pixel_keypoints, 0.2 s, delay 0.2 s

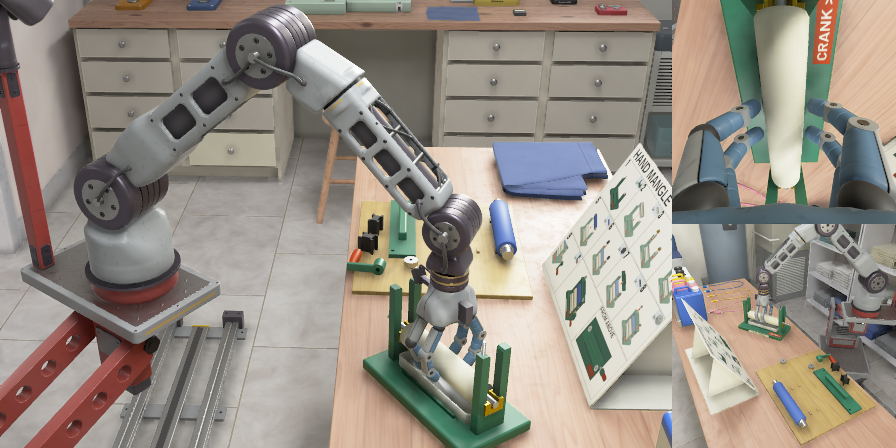R 177 223 1410, 1 88 47, 85 -26 46, 50, tips 19 -33 146, 18 34 147, -18 34 146, -18 -33 147. Base. Camera 947, -1 -88 -47

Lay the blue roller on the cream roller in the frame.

R613572486589675488626654489t500500500i500501500m500501500r500500500 B500500500
